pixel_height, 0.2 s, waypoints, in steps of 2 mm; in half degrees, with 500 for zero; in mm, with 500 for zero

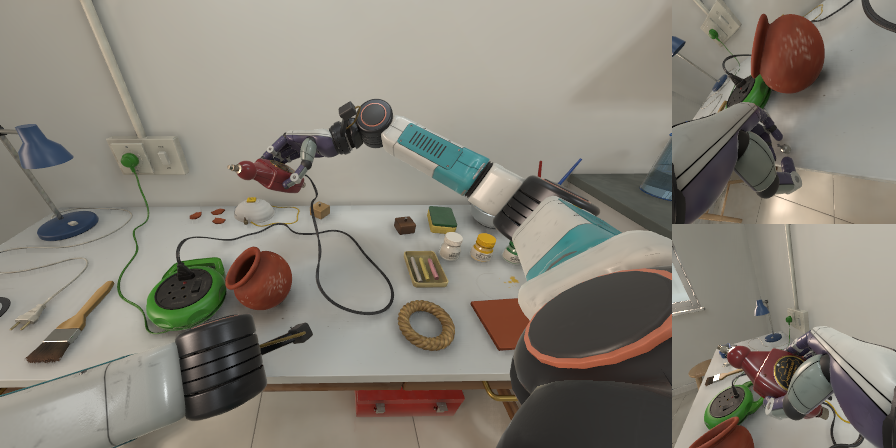R -121 225 498, -60 62 -51, -74 -21 64, 67, tips 15 11 122, 20 94 122, 3 92 123, -13 94 121, -28 99 99. L -156 441 223, 0 100 0, 59 0 -81, 12, tips 17 -26 104, 18 -69 105, 7 -36 86, -9 -31 78, -18 -32 70. Camera 1201, 0 58 82, 100 0 0

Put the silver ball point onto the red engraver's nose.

R275172489500500500485t504548481i500482502m501478498r500494501 L240365379500500500501t500500500i500500500m500501499r501500498l500499501
